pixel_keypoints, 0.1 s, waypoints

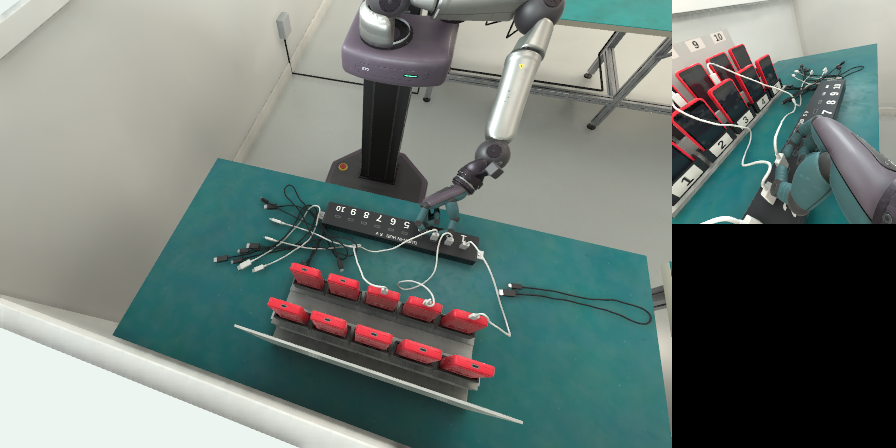R 242 33 759, -7 98 17, -99 -9 9, 5, tips 18 32 107, 18 59 109, 7 45 62, -10 43 55, -22 42 51. Base. Camera 754, -6 -45 -89

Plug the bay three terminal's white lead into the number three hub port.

R606445499599518501592516501t502517490i504484490m500500500r500500500l500500501 B500499500
